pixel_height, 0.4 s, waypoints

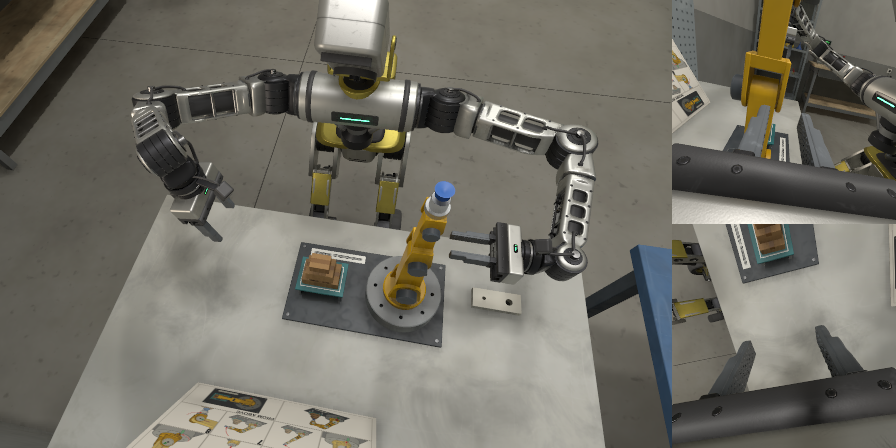R -245 689 398, 20 98 -4, -18 0 -98, 70. L 232 699 341, -98 -1 18, 18 1 98, 33. Base. Camera 973, -1 87 49, 100 1 0

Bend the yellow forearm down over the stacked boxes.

R221219283 L457239350506500526500 B500500500
